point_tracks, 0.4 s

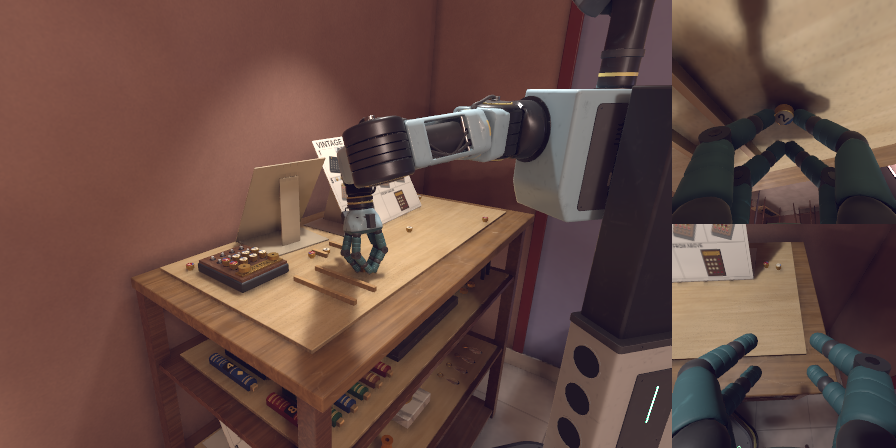R 609 -151 1258, -59 40 70, 66 -25 71, 49, tips 19 -32 131, 19 32 131, -19 32 131, -19 -32 131. L 71 97 907, 11 99 11, 90 -14 41, 14, tips 19 15 131, 19 -15 131, -19 -4 131, -19 7 131. Base. Camera 418, 0 -95 -33
0: (563.7, 156.0, 1.174)
1: (522.6, 177.4, 1.234)
2: (529.5, 173.9, 1.282)
3: (0.019, -0.032, 0.131)
4: (0.019, 0.032, 0.131)
5: (-0.019, 0.032, 0.131)
6: (-0.019, -0.032, 0.131)
10: (360.4, 213.4, 0.894)
11: (372.1, 263.8, 0.914)
12: (359.3, 266.6, 0.900)
13: (0.019, 0.015, 0.131)
14: (0.019, -0.015, 0.131)
15: (-0.019, -0.004, 0.131)
16: (-0.019, 0.007, 0.131)
base: (0.000, 0.000, 0.000)

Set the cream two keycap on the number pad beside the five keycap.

0: (563.7, 156.0, 1.174)
1: (522.7, 177.4, 1.234)
2: (529.6, 173.9, 1.282)
10: (358.3, 210.1, 0.891)
11: (367.0, 261.1, 0.910)
12: (359.7, 262.8, 0.901)
13: (0.019, 0.005, 0.127)
14: (0.019, 0.002, 0.124)
15: (-0.019, 0.011, 0.123)
16: (-0.019, -0.007, 0.124)
